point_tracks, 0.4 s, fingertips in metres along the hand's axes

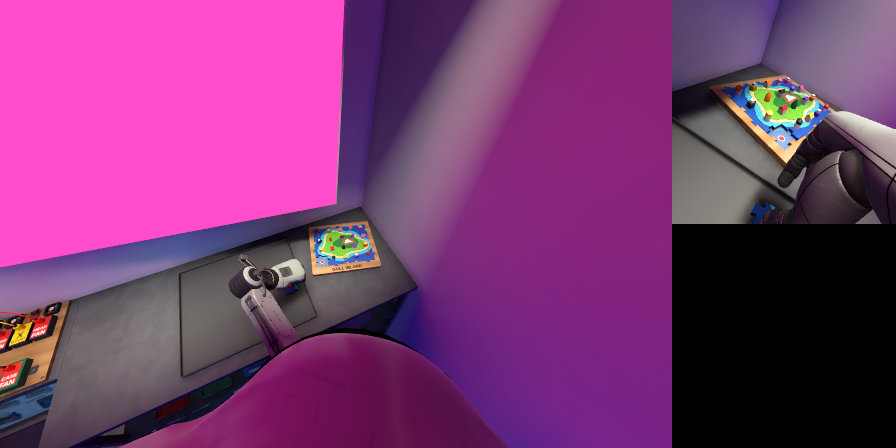R -170 202 879, -8 47 88, 86 -42 31, 15, tips 20 32 149, 21 80 150, 8 52 89, -13 48 79. Base. Head 9 50. Camera 868, 0 -65 -76
0: (287.4, 266.3, 0.774)
1: (286.2, 278.2, 0.874)
2: (294.6, 273.7, 0.885)
3 thumb: (0.020, 0.032, 0.149)
4 index: (0.021, 0.080, 0.150)
5 middle: (0.008, 0.052, 0.089)
6 ring: (-0.013, 0.048, 0.079)
base: (0.000, 0.000, 0.000)
head: (0.150, 0.868)

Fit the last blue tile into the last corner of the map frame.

0: (283.7, 272.9, 0.764)
1: (282.4, 282.0, 0.867)
2: (291.3, 278.2, 0.876)
4 index: (0.020, 0.080, 0.150)
base: (0.000, 0.000, -0.001)
